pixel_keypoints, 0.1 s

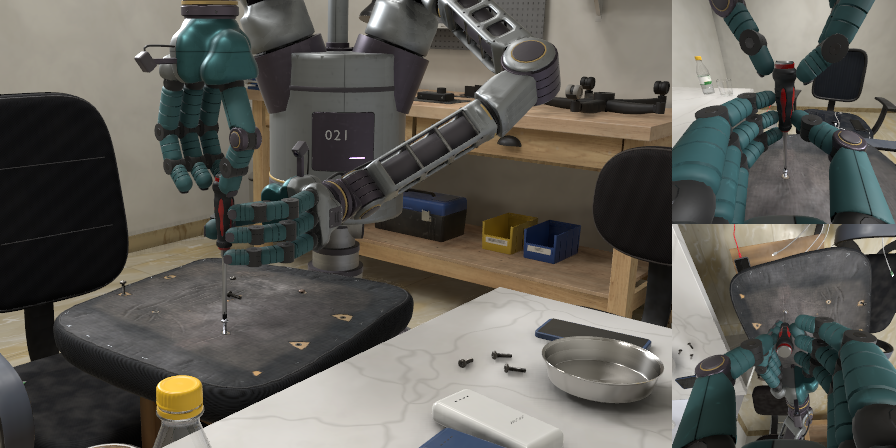R -184 -75 1238, 0 97 24, -68 -18 71, 37, tips 0 -34 232, 37 31 234, 0 31 234, -37 31 234. L -167 12 1280, -61 20 -77, -80 -16 58, 18, tips 0 26 232, 37 -26 234, 0 -20 235, -37 -14 234. Camera 461, 1 -97 -25

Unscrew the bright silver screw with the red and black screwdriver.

R376307504381430497374420510t500499500i500500500m500501500r500500500 L444488500389508497400512503t500495499i500503499m500502499r500503499
